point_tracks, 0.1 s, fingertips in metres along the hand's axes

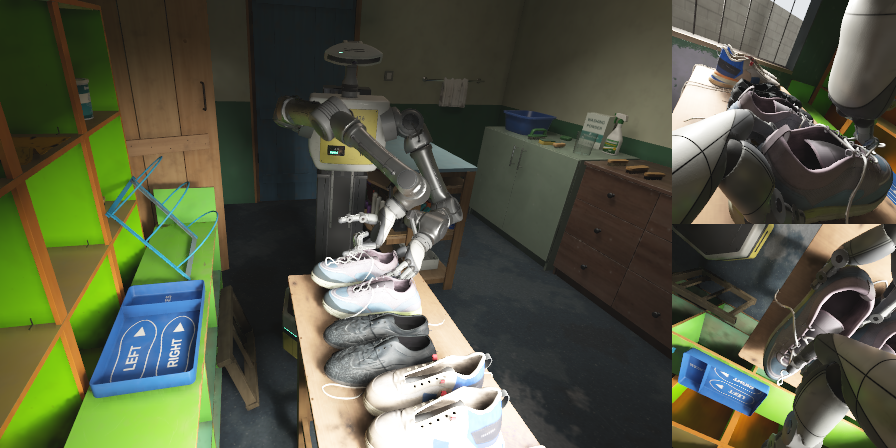R 24 33 1083, -98 16 -8, 12 91 39, 61, tips 10 0 134, 16 107 134, 7 47 80, -11 43 71. L 139 146 1147, -86 50 14, -10 -42 90, 66, tips 11 -6 134, 27 -88 136, 8 -89 135, -11 -92 131. Base. Camera 869, 5 -90 -43
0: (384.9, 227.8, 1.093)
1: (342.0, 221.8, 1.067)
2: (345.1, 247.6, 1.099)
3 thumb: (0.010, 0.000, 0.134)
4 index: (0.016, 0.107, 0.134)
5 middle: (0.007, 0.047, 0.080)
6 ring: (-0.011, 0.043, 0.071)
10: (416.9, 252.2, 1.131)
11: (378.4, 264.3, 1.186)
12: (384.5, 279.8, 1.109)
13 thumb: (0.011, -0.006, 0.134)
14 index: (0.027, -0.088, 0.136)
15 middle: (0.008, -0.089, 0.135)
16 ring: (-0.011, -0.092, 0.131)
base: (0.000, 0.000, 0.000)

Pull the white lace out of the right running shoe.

0: (385.6, 227.2, 1.093)
1: (342.6, 223.7, 1.070)
2: (346.4, 247.4, 1.099)
3 thumb: (0.010, 0.001, 0.134)
4 index: (0.017, 0.094, 0.136)
5 middle: (0.007, 0.048, 0.080)
6 ring: (-0.011, 0.044, 0.071)
10: (417.2, 252.3, 1.132)
11: (379.2, 265.6, 1.180)
12: (384.3, 278.4, 1.116)
13 thumb: (0.014, -0.057, 0.122)
14 index: (0.023, -0.059, 0.129)
15 middle: (0.006, -0.071, 0.131)
16 ring: (-0.011, -0.086, 0.131)
base: (0.000, 0.000, 0.001)
